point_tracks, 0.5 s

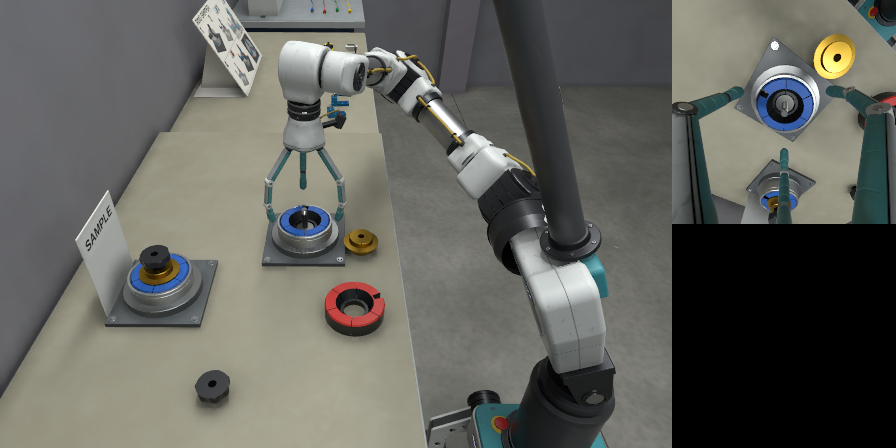R -66 -38 1024, -4 79 62, 8 62 -78, 136, tips 0 -74 199, 66 38 199, -63 37 200. Base. Camera 693, 0 -79 -62
0: (303.1, 153.4, 0.950)
1: (302.1, 183.4, 1.085)
2: (304.3, 228.0, 0.963)
3: (0.000, -0.074, 0.199)
4: (0.066, 0.038, 0.199)
5: (-0.063, 0.037, 0.200)
base: (0.000, 0.000, 0.000)

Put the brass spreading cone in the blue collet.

0: (349.6, 149.9, 0.929)
1: (322.4, 177.4, 1.055)
2: (344.0, 225.8, 0.946)
4: (0.064, 0.037, 0.199)
5: (-0.064, 0.037, 0.200)
